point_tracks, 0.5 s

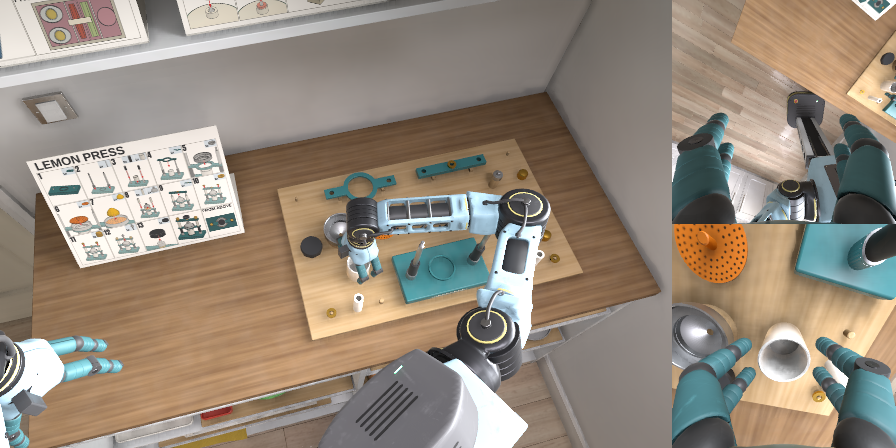R 54 92 1206, 0 47 88, 49 77 -41, 66, tips 18 -41 131, 19 41 131, -19 41 131, -19 -41 131. L -347 212 634, 0 46 89, 72 -61 32, 112, tips 19 66 131, 19 -66 131, -19 -66 131, -19 66 131. Base. Camera 2047, 0 -46 -89
0: (359.5, 239.6, 1.100)
1: (348.4, 247.4, 1.223)
2: (366.6, 276.0, 1.188)
3: (0.018, -0.041, 0.131)
4: (0.019, 0.041, 0.131)
5: (-0.019, 0.041, 0.131)
6: (-0.019, -0.041, 0.131)
10: (4.0, 372.0, 0.527)
11: (105.0, 354.5, 0.655)
12: (11.1, 429.6, 0.613)
13: (0.019, 0.066, 0.131)
14: (0.019, -0.066, 0.131)
15: (-0.019, -0.066, 0.131)
16: (-0.019, 0.066, 0.131)
base: (0.000, 0.000, 0.000)

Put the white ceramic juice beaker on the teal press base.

0: (359.5, 242.1, 1.111)
1: (349.8, 251.6, 1.232)
2: (365.0, 275.7, 1.202)
3: (0.018, -0.032, 0.131)
4: (0.019, 0.032, 0.131)
5: (-0.019, 0.032, 0.131)
6: (-0.019, -0.032, 0.131)
10: (4.0, 371.9, 0.528)
11: (105.1, 354.4, 0.655)
12: (11.2, 429.4, 0.613)
